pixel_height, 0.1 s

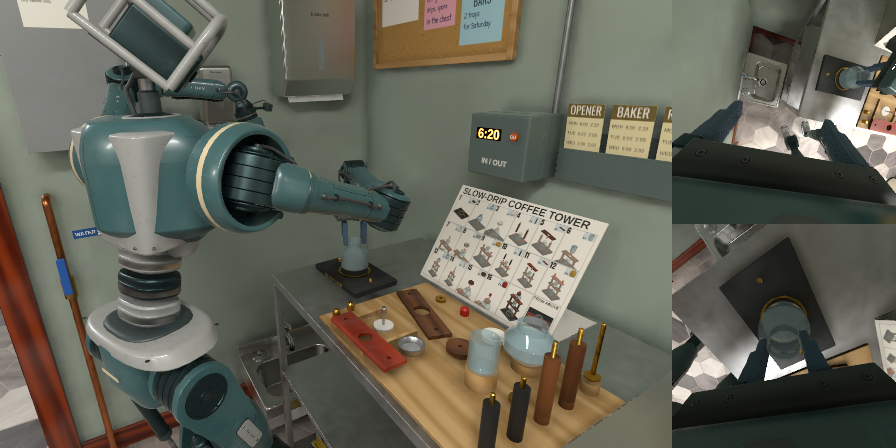R 43 444 1108, 0 100 2, 97 0 24, 43. L -237 218 1283, 29 95 8, 50 -8 -86, 110. Base. Camera 566, -1 33 94, 100 2 0

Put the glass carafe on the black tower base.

R353241117500500500489 L263155349 B500500500
